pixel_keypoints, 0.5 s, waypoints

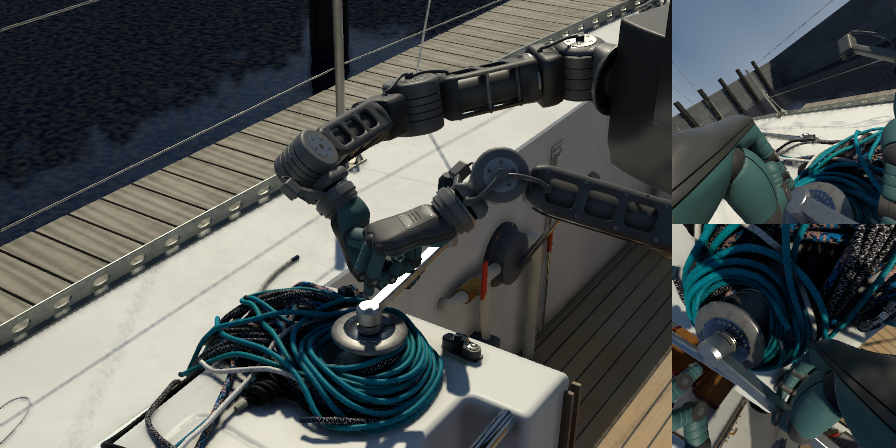R 101 66 1402, 80 30 -51, -3 88 48, 7, tips 15 37 123, 21 60 125, 4 58 124, -13 56 121. L 47 86 1317, -32 85 41, 89 12 44, 0, tips 21 -44 80, 18 -48 125, 6 -44 74, -10 -40 66. Base. Camera 1056, -2 -88 -47

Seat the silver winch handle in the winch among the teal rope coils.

R502528501570560502570578499t504543472i498468482m501485492r501495498 L566490503t500500500i500500500m500500500r500500501
